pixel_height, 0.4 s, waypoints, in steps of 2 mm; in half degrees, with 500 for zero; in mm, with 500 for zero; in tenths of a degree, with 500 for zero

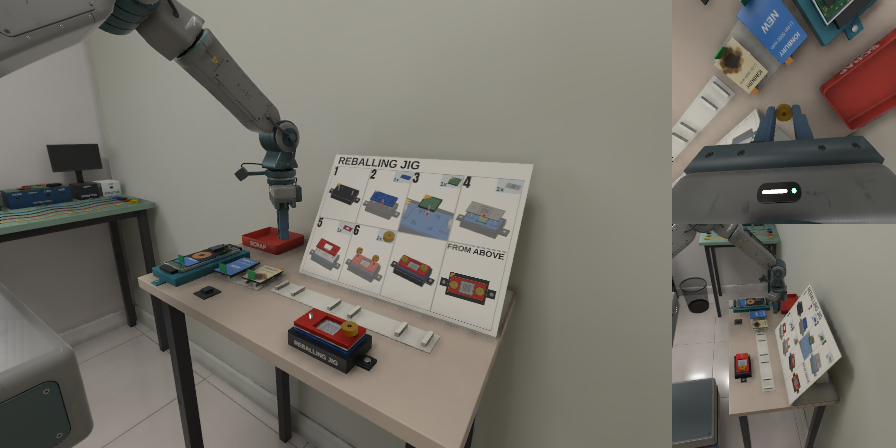R -126 233 735, 0 100 0, -30 0 95, 23. Base. Camera 1118, 0 28 96, 100 0 0

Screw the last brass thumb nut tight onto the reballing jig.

R269242442500408500492
